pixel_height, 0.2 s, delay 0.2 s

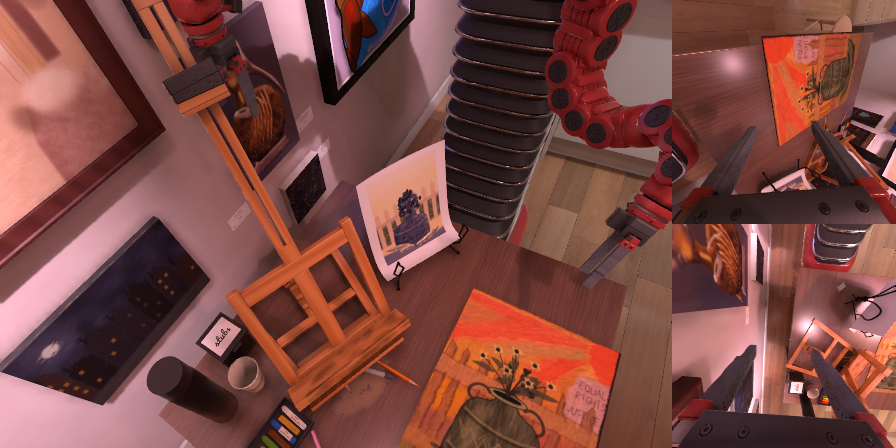R -259 434 641, 0 100 0, 85 0 -53, 80. L 401 721 365, -53 76 -36, -43 -61 -67, 80. Camera 853, -11 80 60, 99 14 0

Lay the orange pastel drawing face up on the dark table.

done
